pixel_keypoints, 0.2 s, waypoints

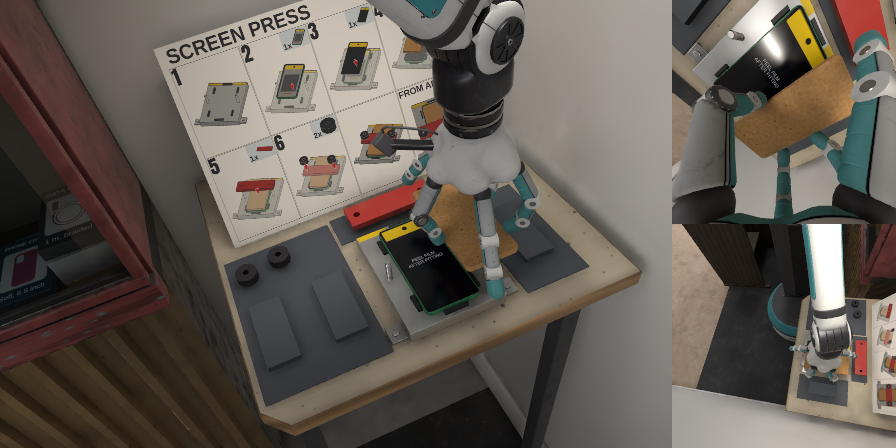R 168 -4 656, 18 68 71, 92 -37 13, 73, tips 0 -45 147, 103 -34 136, 26 36 146, -26 35 146, -107 -34 134. Camera 575, -17 -68 -71

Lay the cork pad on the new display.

R603402494577532496633496494t500502500i500500500m499498500r500498500l500500500
